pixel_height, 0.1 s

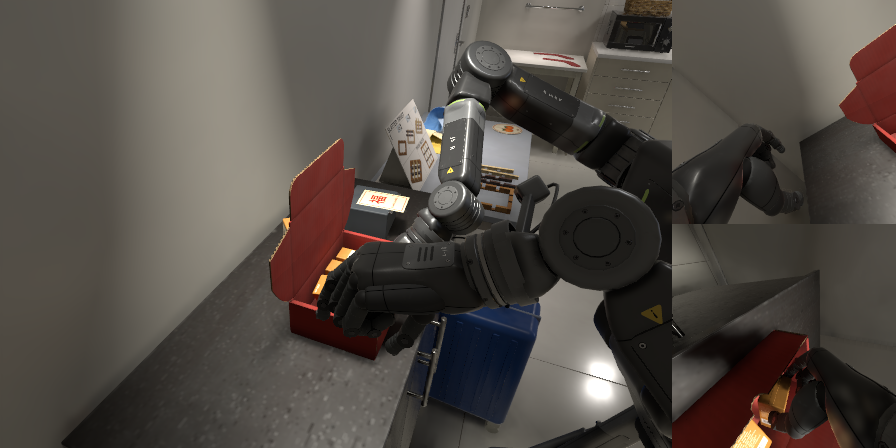R 63 522 587, -56 71 43, -38 25 -89, 28, tips 13 15 124, 16 72 126, 6 45 63, -10 43 56, -22 42 51. L 30 315 305, -34 94 9, 91 35 -24, 41, tips 15 -8 125, 15 -85 126, 6 -44 74, -10 -40 66, -22 -39 60. Base. Camera 587, 1 54 84, 100 -2 0

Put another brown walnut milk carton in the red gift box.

R367296055490507476484t501518497i501483496m500500500r500500500l501499501 L358325271500500500501t500500500i500499500m500500500r500500500l500500499 B500500500
